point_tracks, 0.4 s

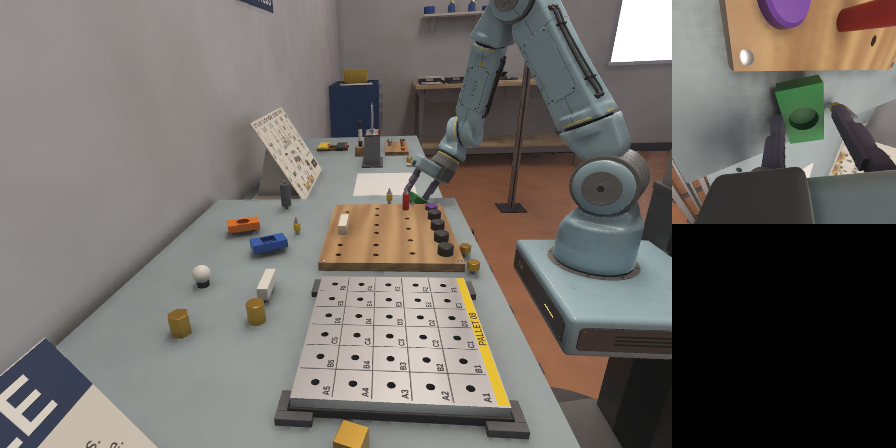R 234 -74 1081, -50 84 20, -83 -40 -38, 48. Base. Camera 359, -5 -92 -38
0: (448.2, 155.7, 1.057)
1: (432.6, 200.7, 1.094)
2: (413.4, 189.8, 1.068)
base: (0.000, 0.000, 0.000)

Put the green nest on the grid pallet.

0: (448.0, 155.9, 1.056)
1: (430.0, 199.5, 1.091)
2: (415.6, 191.3, 1.071)
